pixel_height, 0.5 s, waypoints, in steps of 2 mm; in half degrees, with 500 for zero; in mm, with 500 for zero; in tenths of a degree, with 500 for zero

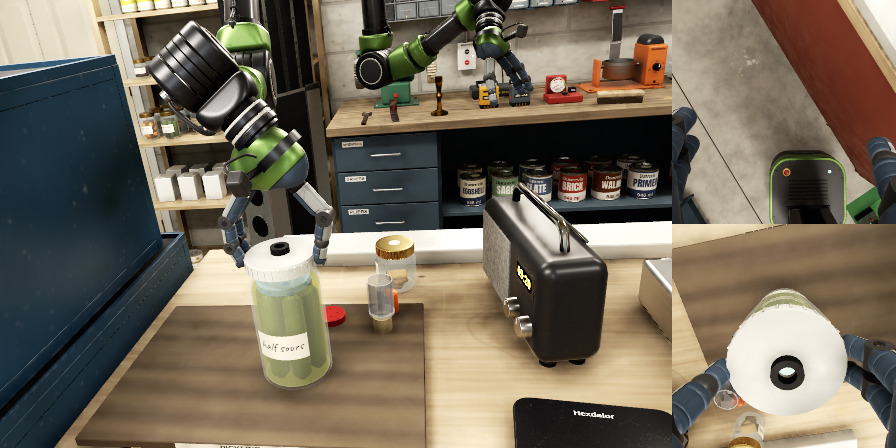R -95 278 588, -1 100 0, -97 -1 23, 81, tips 0 -48 145, 12 50 147, -12 50 146. L 374 235 1233, 28 92 -27, -70 0 -72, 126, tips 0 75 145, 12 -74 147, -12 -74 147. Base. Camera 1367, -4 39 92, 100 10 0

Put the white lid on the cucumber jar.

R281258540499618499485t500535494i500471497m500469497 L509092566500500500500 B500500500
